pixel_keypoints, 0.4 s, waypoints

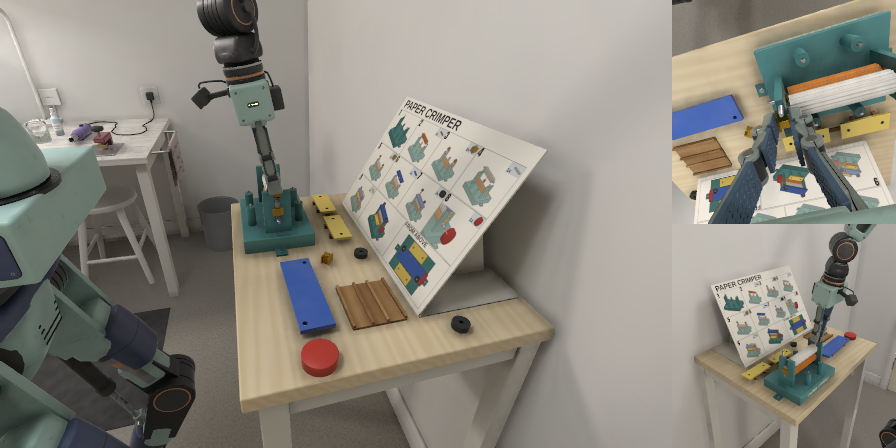R -120 -82 665, 14 84 52, -27 -48 84, 16. Base. Camera 399, 2 -87 -49

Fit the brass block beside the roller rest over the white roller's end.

R421350509438447512436438504 B500500500
